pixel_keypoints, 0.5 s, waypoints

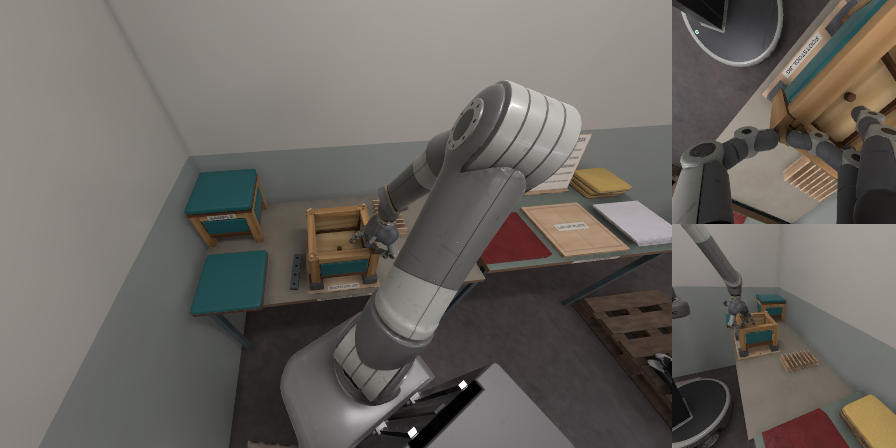R 152 98 884, -4 62 79, -72 -56 41, 9, tips 0 -19 157, 30 96 176, 0 14 160, -30 95 176. Base. Head -32 49. Camera 970, 0 -66 -75

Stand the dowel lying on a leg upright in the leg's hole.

R539492472538528474530518479t500495501i500527483m500508500r500528482 B500500500 E501500
